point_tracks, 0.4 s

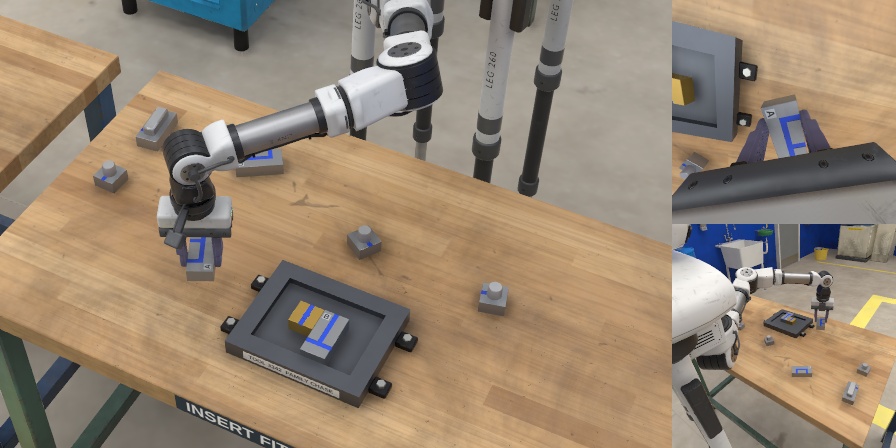R -218 54 1806, 0 68 73, -100 -1 1, 43. Base. Camera 1452, 1 -68 -73
0: (193.3, 205.0, 1.719)
1: (219.6, 256.9, 1.806)
2: (180.4, 256.4, 1.807)
base: (0.000, 0.000, 0.000)

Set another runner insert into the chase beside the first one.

0: (214.7, 218.3, 1.698)
1: (233.0, 276.9, 1.776)
2: (208.1, 262.7, 1.796)
